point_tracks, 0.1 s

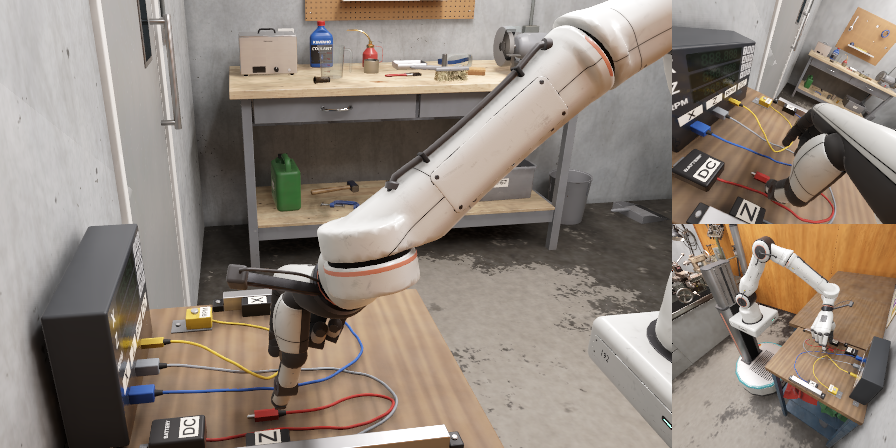R -73 183 790, -25 87 43, -15 -47 87, 47, tips 22 19 177, 21 113 178, 9 62 106, -14 57 94, -31 56 84. Base. Camera 547, 0 -92 -40
0: (298.6, 288.7, 0.739)
1: (279.8, 383.9, 0.761)
2: (276.2, 348.9, 0.819)
3: (0.022, 0.019, 0.177)
4: (0.021, 0.113, 0.178)
5: (0.009, 0.062, 0.106)
6: (-0.014, 0.057, 0.094)
7: (-0.031, 0.056, 0.084)
base: (0.000, 0.000, 0.000)

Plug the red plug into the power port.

0: (296.9, 290.5, 0.739)
1: (278.2, 385.5, 0.761)
2: (274.7, 350.6, 0.819)
3: (0.021, 0.020, 0.177)
4: (0.021, 0.112, 0.178)
7: (-0.030, 0.056, 0.085)
